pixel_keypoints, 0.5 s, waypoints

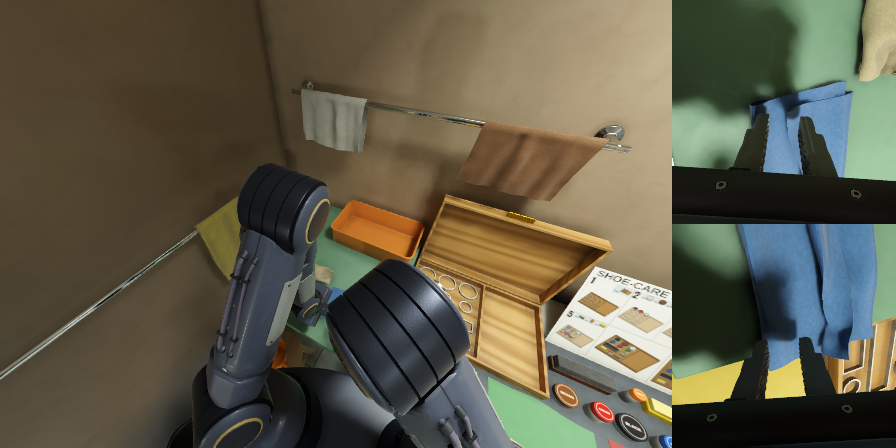R 134 337 658, 18 42 89, 47 -83 30, 26. L -40 269 725, 19 43 88, 46 -83 30, 26. Base. Head 15 45. Camera 737, 0 -71 -71

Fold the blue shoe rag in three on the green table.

R553636493543671457551642486 L485582498494596491484620465 B500500500 E501500
